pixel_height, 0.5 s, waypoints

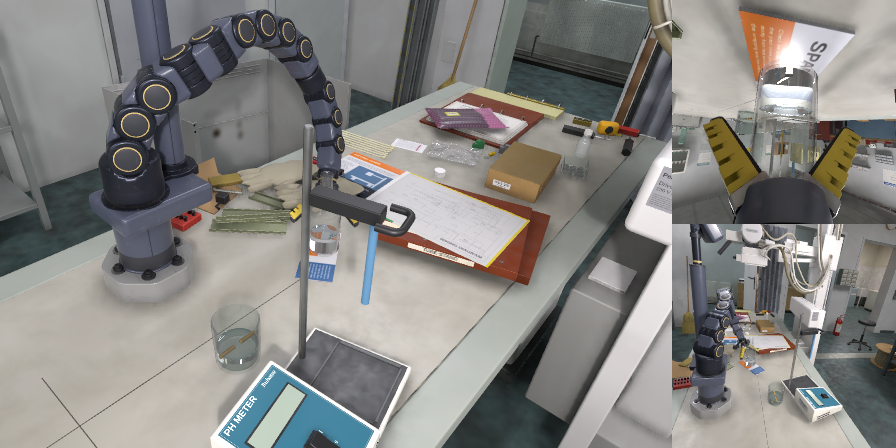R 10 590 855, -3 70 -72, 100 0 -4, 88. Camera 656, 3 57 82, 100 -6 0

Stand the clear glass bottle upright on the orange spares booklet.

R323223066500500500456
